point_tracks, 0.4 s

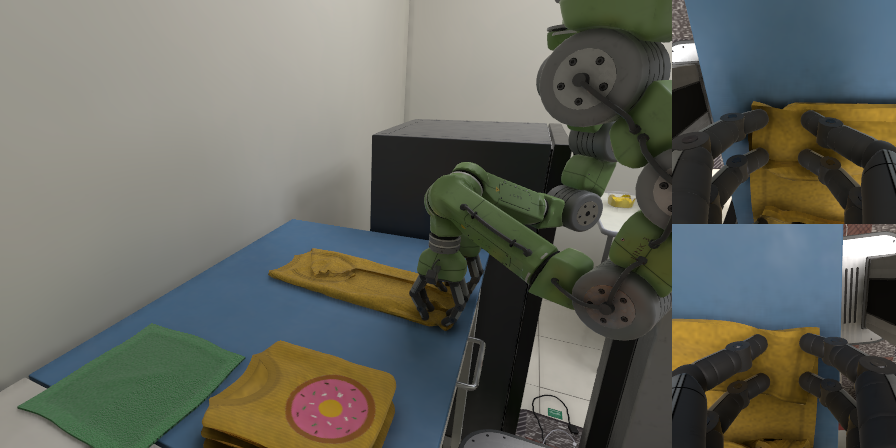R 284 149 936, 1 94 35, 87 16 -47, 25, tips 18 -20 146, 18 21 147, -18 20 147, -18 -21 146. L 215 187 827, 1 94 35, -87 -17 47, 25, tips 18 21 146, 18 -21 147, -18 -20 147, -18 21 146. Base. Camera 488, -1 -94 -35
0: (458.9, 239.2, 0.894)
1: (444.6, 283.4, 0.947)
2: (463.7, 288.0, 0.925)
3: (0.018, -0.020, 0.146)
4: (0.018, 0.021, 0.147)
5: (-0.018, 0.020, 0.147)
6: (-0.018, -0.021, 0.146)
10: (441.7, 260.5, 0.785)
11: (426.5, 308.9, 0.838)
12: (447.7, 314.8, 0.817)
13: (0.018, 0.021, 0.146)
14: (0.018, -0.021, 0.147)
15: (-0.018, -0.020, 0.147)
16: (-0.018, 0.021, 0.146)
base: (0.000, 0.000, 0.000)

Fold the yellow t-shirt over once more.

0: (458.7, 241.2, 0.896)
1: (444.7, 285.2, 0.949)
2: (463.9, 289.7, 0.927)
3: (0.018, -0.021, 0.147)
4: (0.018, 0.020, 0.147)
5: (-0.018, 0.021, 0.147)
10: (441.3, 262.0, 0.786)
11: (426.2, 310.3, 0.839)
12: (447.3, 316.2, 0.818)
13: (0.018, 0.020, 0.146)
14: (0.018, -0.020, 0.147)
16: (-0.018, 0.020, 0.146)
